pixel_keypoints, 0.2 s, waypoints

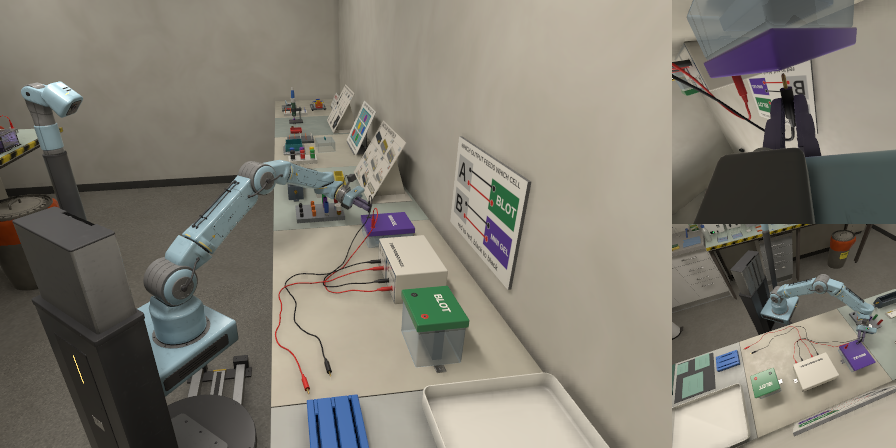R 112 -62 1582, 82 49 -30, 51 -39 77, 11. Base. Camera 749, -2 -90 -44

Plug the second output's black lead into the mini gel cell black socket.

R503456501527480504530477499 B500500500
